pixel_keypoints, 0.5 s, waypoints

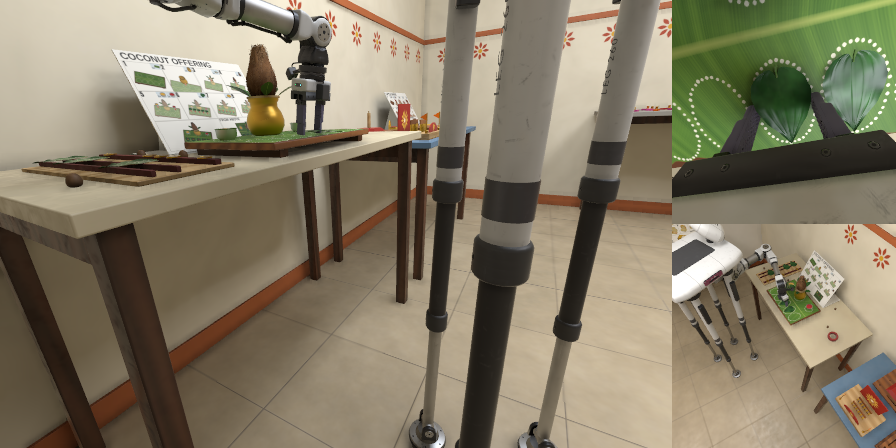R -70 -253 853, -8 91 40, 52 -30 80, 65. Base. Camera 866, -5 -94 -33

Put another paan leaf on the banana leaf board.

R474282496460357489483354503 B500500500
